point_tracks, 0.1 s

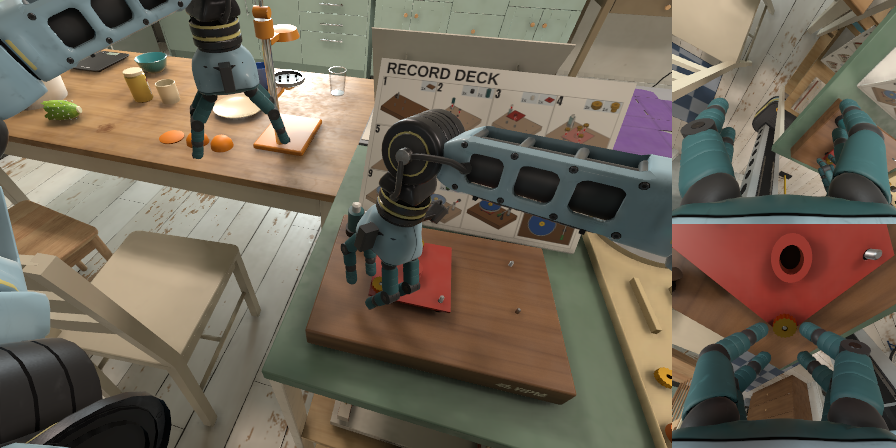R 52 87 480, -18 76 63, 54 61 -59, 32, tips 19 -24 131, 19 24 131, -19 23 131, -19 -23 131. L -150 -137 519, -1 70 72, 95 -22 23, 112, tips 19 66 131, 19 -66 131, -19 -66 131, -19 66 131. Base. Camera 492, 0 -70 -72
0: (394.9, 219.7, 0.404)
1: (360.7, 270.7, 0.495)
2: (382.0, 296.0, 0.464)
3: (0.019, -0.024, 0.131)
4: (0.019, 0.024, 0.131)
5: (-0.019, 0.023, 0.131)
6: (-0.019, -0.023, 0.131)
10: (221.0, 55.0, 0.433)
11: (280.6, 129.4, 0.534)
12: (195.6, 143.1, 0.504)
13: (0.019, 0.066, 0.131)
14: (0.019, -0.066, 0.131)
15: (-0.019, -0.066, 0.131)
16: (-0.019, 0.066, 0.131)
base: (0.000, 0.000, 0.000)

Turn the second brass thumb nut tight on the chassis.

0: (391.2, 218.2, 0.407)
1: (359.2, 280.4, 0.483)
2: (392.7, 293.5, 0.468)
3: (0.019, -0.025, 0.131)
6: (-0.019, -0.024, 0.131)
10: (220.9, 55.1, 0.433)
11: (280.5, 129.5, 0.534)
12: (195.5, 143.2, 0.504)
